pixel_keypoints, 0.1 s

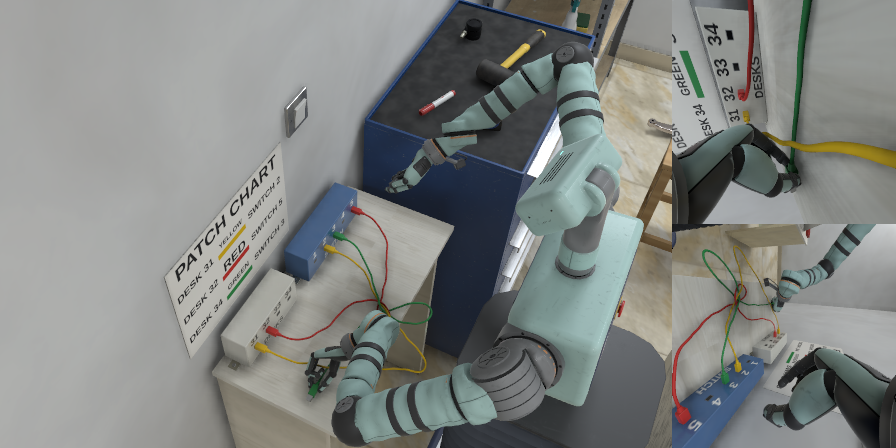R 137 -99 1773, -65 21 73, -44 67 -59, 16, tips 12 20 104, 13 59 105, 5 37 62. L -45 368 1664, -33 94 8, 89 34 -31, 3, tips 12 -28 105, 13 -51 106, 5 -37 60. Camera 2310, -1 -65 -76

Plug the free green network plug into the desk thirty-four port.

R592418500559430501551446499t500499500i500500500m500500500 L497666500483741501476737499t501487496i502514495m500500496
